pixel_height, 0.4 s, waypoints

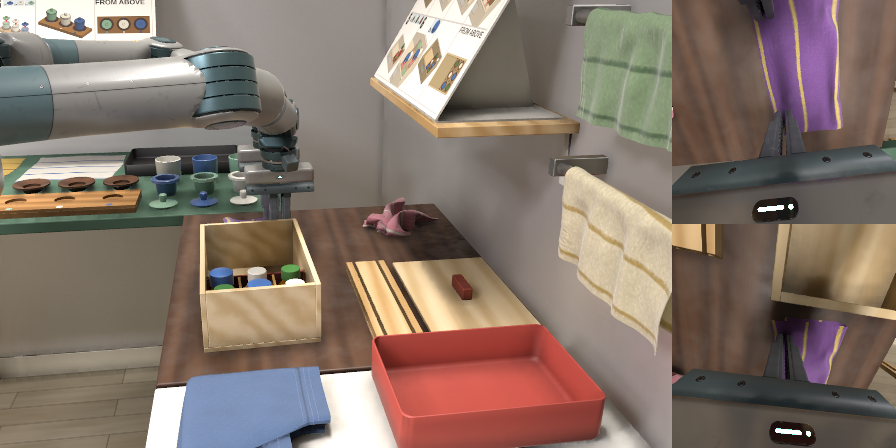R -109 518 1250, 0 100 0, -98 0 -19, 5. L -143 518 1408, 0 100 0, -98 0 -18, 7. Base. Camera 532, 0 35 94, 100 0 0

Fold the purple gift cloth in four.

R278247011500500500497 L268220010500500500497 B500500500
